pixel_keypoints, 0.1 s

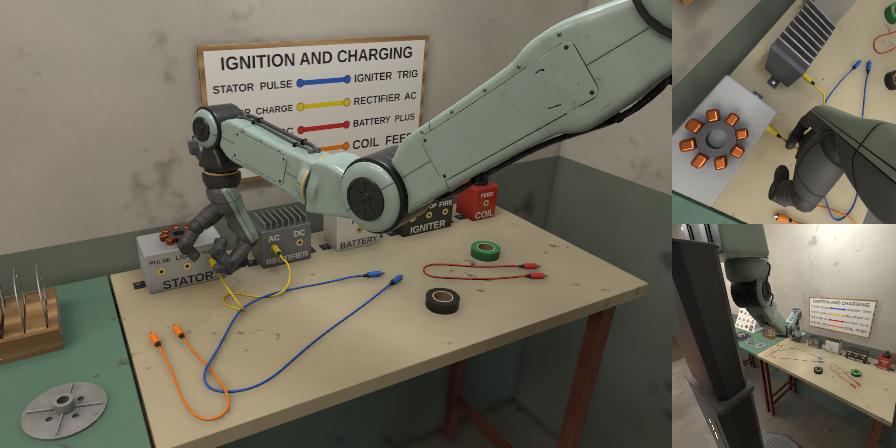R -243 79 1002, -56 83 3, 71 46 54, 18, tips 22 32 128, 23 85 130, 8 53 85, -13 48 76. Base. Camera 562, 1 -91 -42

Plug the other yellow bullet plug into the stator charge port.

R386481467350570469366576470t500500500i500497500m500499504r500500503 B500500500
